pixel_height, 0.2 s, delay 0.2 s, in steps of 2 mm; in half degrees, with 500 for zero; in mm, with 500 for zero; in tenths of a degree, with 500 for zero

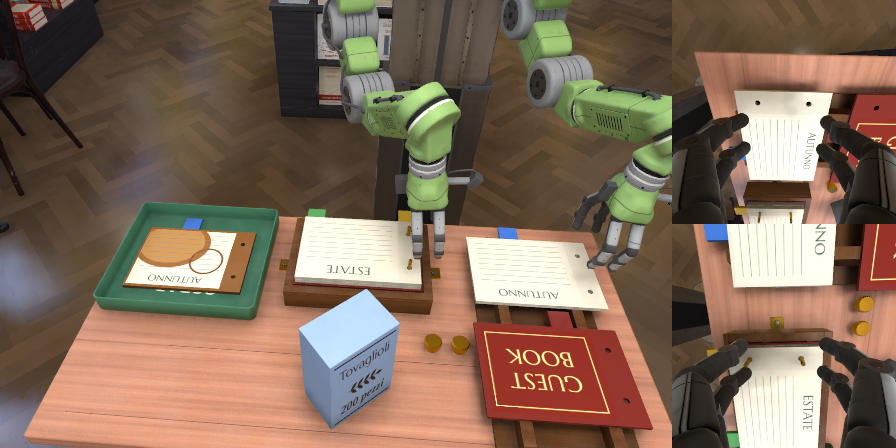R 165 643 642, 11 99 -1, -8 0 -100, 79, tips 19 -48 147, 18 48 147, -18 48 147, -18 -48 147. L 468 645 615, -13 99 1, -8 0 -100, 79, tips 18 48 146, 18 -48 146, -18 -48 147, -18 48 147. Base. Camera 1609, 0 69 72, 100 0 0

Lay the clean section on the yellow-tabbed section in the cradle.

R454251460500500499501t500500500i500500500m500500500r500499500 L618262459500500499501t500500500i500500500m500500500r500501500 B500500500
